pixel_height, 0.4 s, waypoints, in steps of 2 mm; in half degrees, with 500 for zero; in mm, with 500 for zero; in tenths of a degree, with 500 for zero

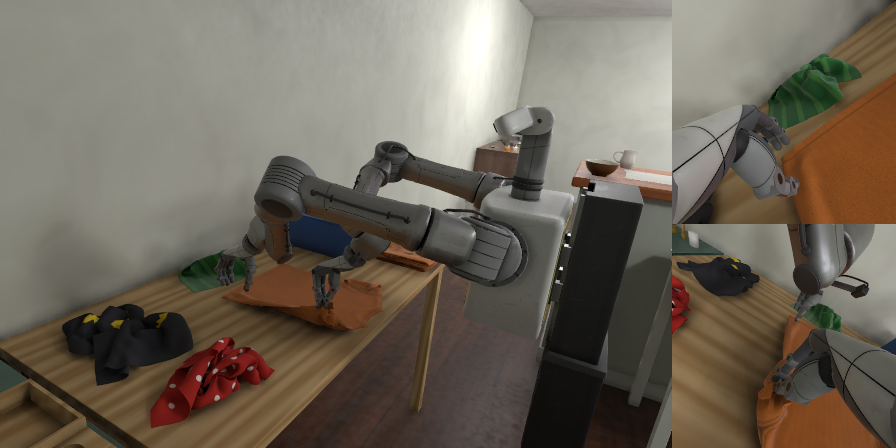R 5 573 1080, -8 99 -13, -87 0 50, 0, tips 17 43 134, 26 54 136, 2 52 135, -12 50 130. L -249 594 1213, -2 100 0, 87 2 -50, 51, tips 13 -17 134, 25 -84 135, 7 -84 136, -11 -85 132. Base. Camera 1426, 2 31 95, 100 -7 0

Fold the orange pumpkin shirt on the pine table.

R322302426501500500500t506542475i491474486m503490494r500502501 L237285411500500500501t500500500i500500500m500500500r500500500 B501500500
